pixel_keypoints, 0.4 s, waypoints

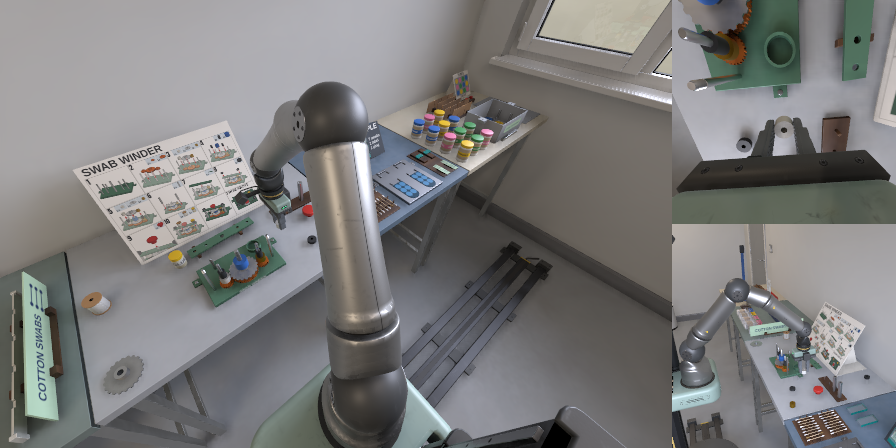R -177 -5 841, 0 68 74, -63 -57 52, 26. Base. Camera 675, 0 -68 -73

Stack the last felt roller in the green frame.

R387467302404523325398511324 B500500500
